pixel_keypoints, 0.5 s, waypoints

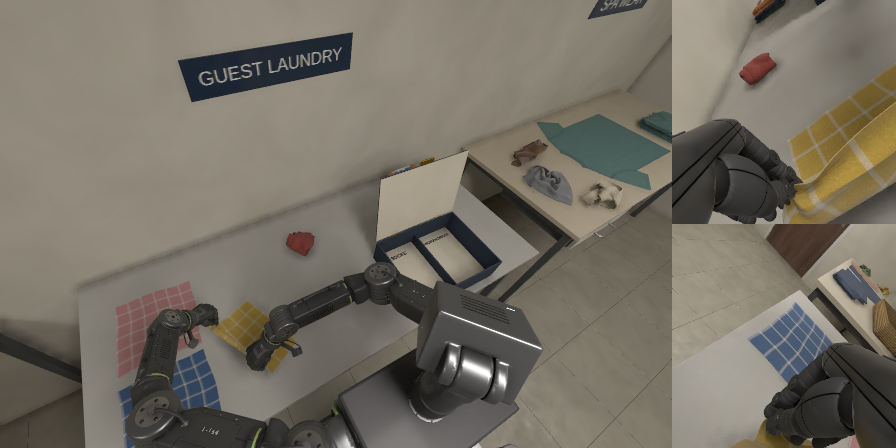R -221 427 920, -5 63 77, -81 43 -40, 0, tips 12 36 105, 19 43 106, 3 41 107, -10 38 102, -23 40 92. L -408 333 1017, -1 65 76, -50 66 -57, 0, tips 12 -44 102, 19 -44 106, 3 -41 105, -11 -38 102, -23 -40 92. Base. Camera 1116, 5 -64 -77

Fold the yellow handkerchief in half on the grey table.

R432670532440686529434692529t503514495i499492497m500494497r500501500l500501500 L377609524384638519390627524t508466472i495529482m502512492r500500500l500500500
